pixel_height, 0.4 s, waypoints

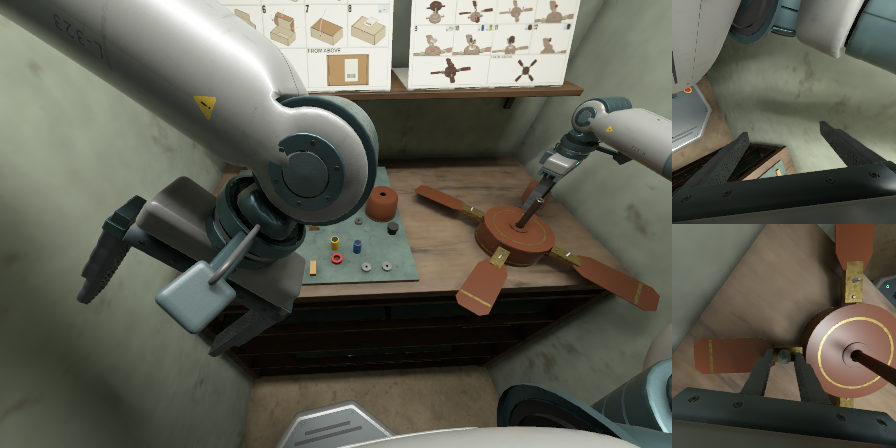R 576 486 536, 0 100 0, -82 0 -58, 38. L -190 267 109, -70 70 -12, -71 -68 16, 128. Base. Camera 557, 0 73 68, 100 0 0

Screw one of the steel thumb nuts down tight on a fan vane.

R531203071500502500500 L163317290 B500500500
